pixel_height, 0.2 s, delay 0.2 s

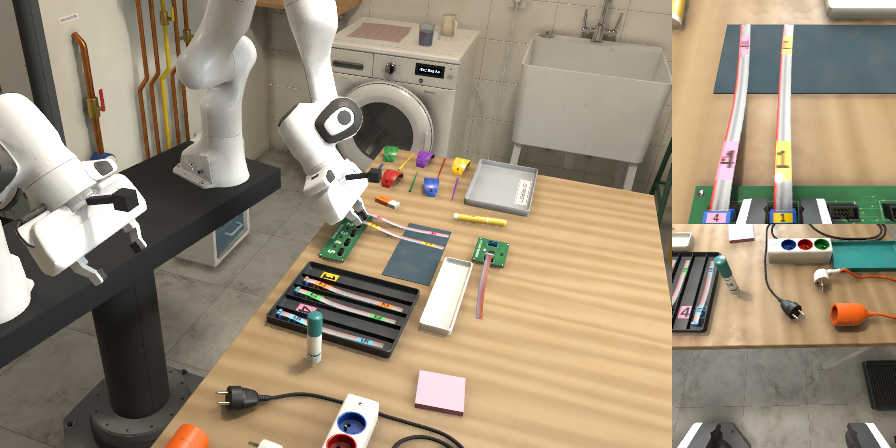R -309 539 787, 58 78 -23, -36 0 -93, 80. L 81 712 1246, 60 77 -22, -35 0 -94, 20. Camera 747, 2 51 86, 100 -4 0

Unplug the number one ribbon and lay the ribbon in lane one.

R117258208 L359212044500500500480
